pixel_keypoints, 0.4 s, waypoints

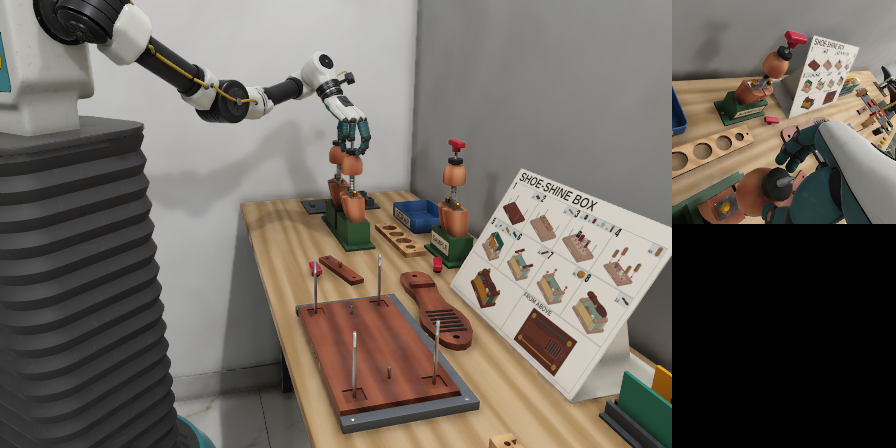R 42 -197 1412, 0 95 33, 73 22 -64, 41, tips 15 19 125, 23 75 125, 6 75 125, -10 40 64, -22 39 58. Base. Camera 536, -1 -94 -33

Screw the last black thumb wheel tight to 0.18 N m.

R515316501502386485528386515t500500500i500500500m500500500r500500502l500500500 B501500500
